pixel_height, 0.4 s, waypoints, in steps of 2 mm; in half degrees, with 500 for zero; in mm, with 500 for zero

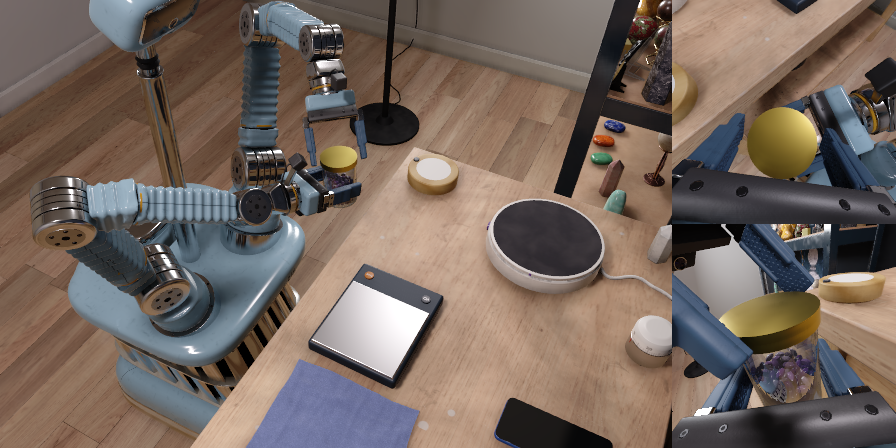R 20 882 1017, 80 18 57, 59 -7 -80, 70. L 10 816 1013, 15 74 -66, -99 8 -14, 88. Camera 1743, 0 70 71, 100 -1 0

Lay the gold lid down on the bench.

R342178431506500503491 L337154465463503504500
